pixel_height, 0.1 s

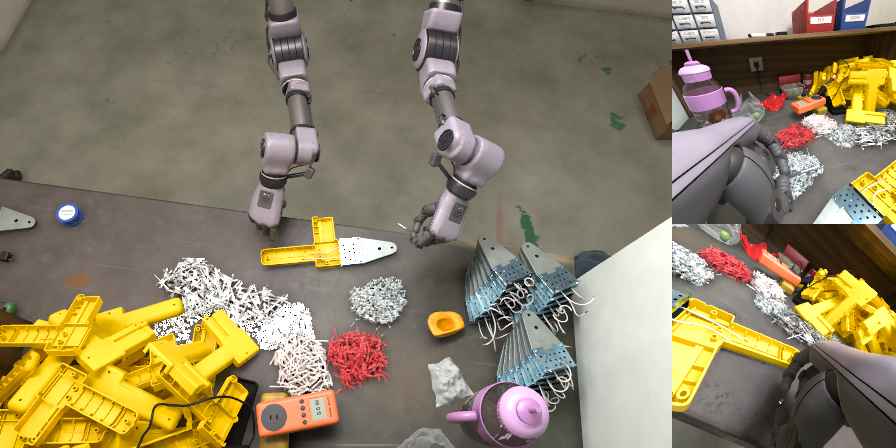R -119 1113 509, 0 100 0, -27 0 -96, 7, tips 15 31 108, 22 62 110, 5 43 74, -11 40 66, -27 38 59. L 200 968 427, -51 86 0, 6 4 100, 0, tips 15 -39 108, 21 -51 109, 5 -44 65, -12 -42 57, -28 -40 52. Base. Camera 1132, 3 91 42, 100 -3 0

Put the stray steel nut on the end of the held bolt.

R275227013500500500499t500500500i500500500m500500499r500500499l500500500 L412234164t501497498i500504497m500500501r500501501l500500500
